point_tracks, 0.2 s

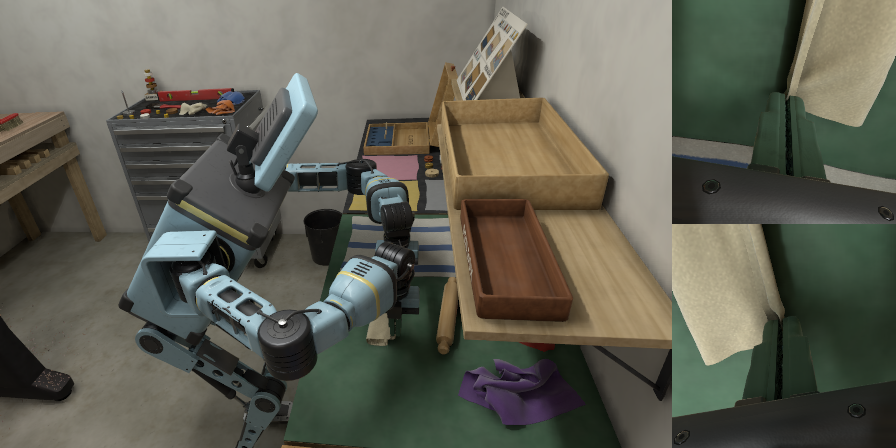R 144 257 1103, 8 85 52, 99 1 -16, 2. L 173 157 1265, 9 85 52, -98 -1 19, 2. Base. Camera 833, -8 -85 -52
0: (393.7, 290.7, 1.041)
1: (389.8, 328.8, 1.105)
2: (398.8, 329.2, 1.101)
10: (396.1, 244.0, 1.202)
11: (393.0, 279.3, 1.267)
12: (400.8, 279.6, 1.263)
base: (0.000, 0.000, 0.000)

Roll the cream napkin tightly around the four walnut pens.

0: (394.4, 293.2, 1.045)
1: (390.6, 331.1, 1.109)
2: (399.2, 331.5, 1.105)
10: (396.8, 246.4, 1.206)
11: (393.9, 281.5, 1.271)
12: (401.1, 281.8, 1.267)
